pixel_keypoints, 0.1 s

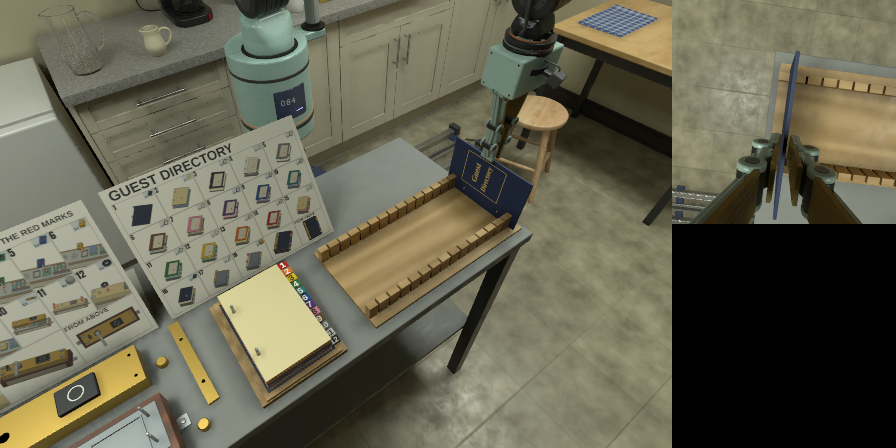R 363 -173 925, 3 67 74, -82 44 -36, 11. Base. Camera 1618, -4 -67 -74

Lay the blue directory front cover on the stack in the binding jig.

R668327512658390510648398511 B500500500
